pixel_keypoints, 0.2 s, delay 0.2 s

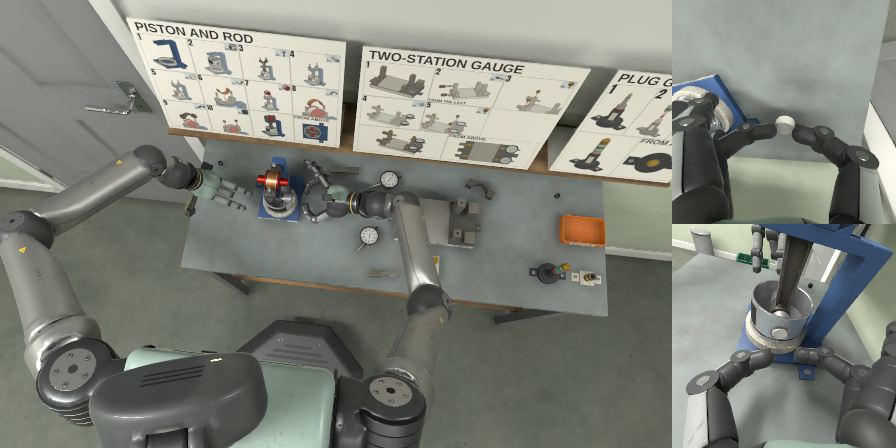R -92 -73 1318, -90 -10 43, 10 -99 -3, 20, tips 0 -20 129, 23 102 129, 0 18 131, -23 102 129. L -324 -97 1319, 28 11 95, -87 -38 30, 14, tips 0 17 129, 23 -77 146, 0 -15 131, -23 -77 146. Base. Camera 1307, 0 -27 -96

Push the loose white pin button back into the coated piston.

R504466500466473500468448500t500500500m500500500 L362435496391447488397446488t500488494i500500499m500518489r500499500 B500500500
